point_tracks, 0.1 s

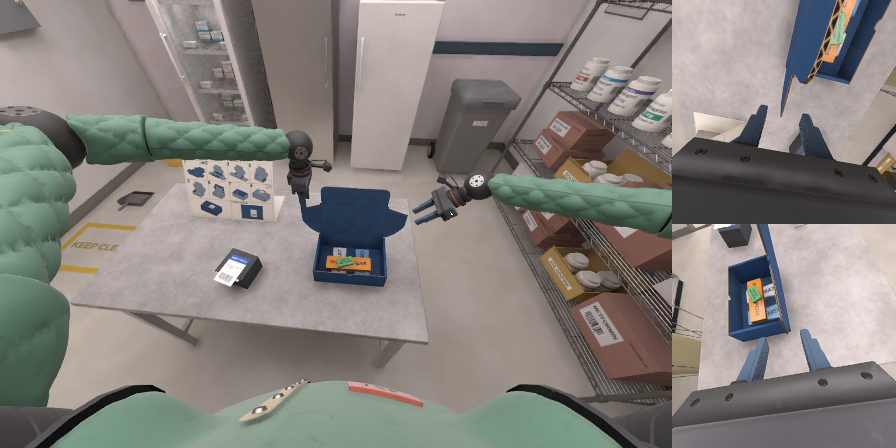R 293 -29 803, -71 42 56, 9 -74 67, 45. L -110 -83 798, 0 68 74, -9 73 -67, 46. Base. Head 0 49. Camera 812, 0 -65 -76
0: (450.1, 198.7, 0.735)
1: (418.2, 221.6, 0.781)
2: (415.4, 208.7, 0.825)
10: (300.1, 171.3, 0.710)
11: (302.3, 206.1, 0.776)
12: (305.6, 193.8, 0.821)
base: (0.000, 0.000, 0.000)
head: (-0.001, 0.849)

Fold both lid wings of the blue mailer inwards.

0: (450.0, 198.7, 0.737)
1: (418.1, 221.5, 0.783)
2: (415.4, 208.6, 0.826)
10: (301.0, 171.7, 0.713)
11: (303.0, 206.3, 0.779)
12: (306.4, 194.1, 0.824)
head: (0.002, 0.849)
